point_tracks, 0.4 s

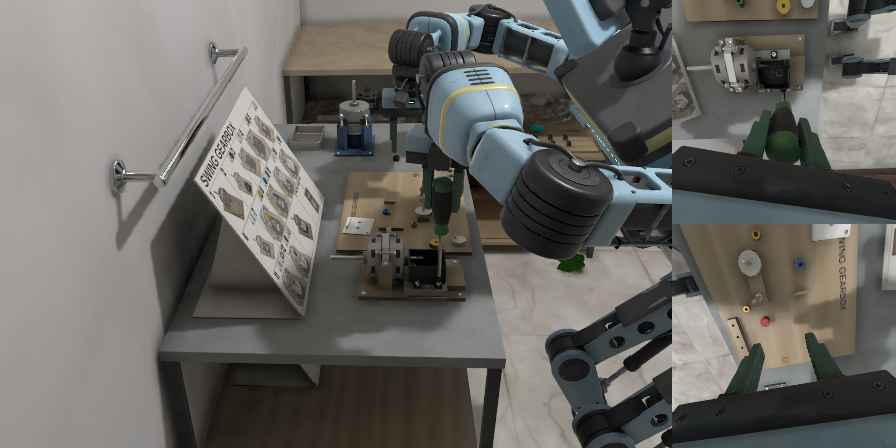R 154 -165 1436, 3 86 51, -100 -1 8, 52. L 170 -35 1088, 4 86 51, 94 14 -30, 33. Base. Camera 721, -3 -86 -51
0: (409.2, 90.6, 1.375)
1: (425.1, 144.9, 1.434)
2: (391.0, 145.0, 1.439)
10: (444.5, 131.5, 1.027)
11: (457.8, 203.2, 1.080)
12: (425.2, 199.0, 1.096)
base: (0.000, 0.000, 0.000)

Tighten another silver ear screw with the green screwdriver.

0: (409.1, 90.5, 1.375)
1: (425.0, 144.9, 1.433)
2: (391.0, 145.0, 1.439)
10: (443.0, 132.5, 1.029)
11: (442.6, 204.9, 1.081)
12: (437.4, 199.3, 1.098)
